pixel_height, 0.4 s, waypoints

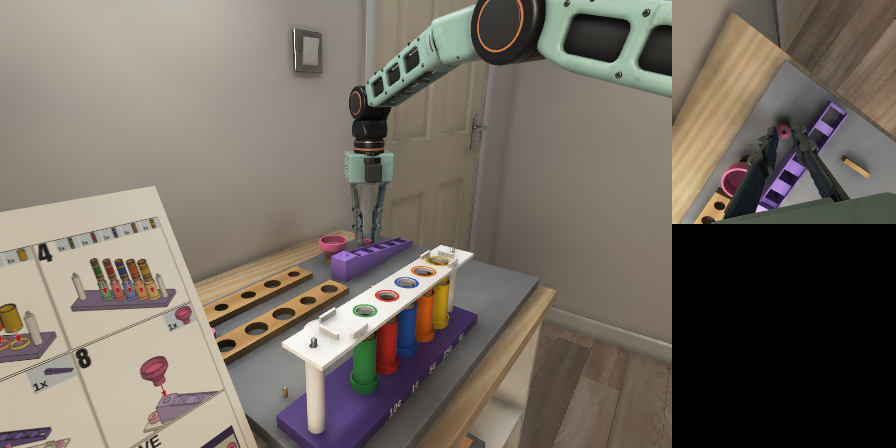R 67 290 795, 0 100 -1, 99 0 15, 23. Base. Camera 345, 0 32 95, 100 1 0

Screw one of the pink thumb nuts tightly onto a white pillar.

R390211137500492499494 B500500500
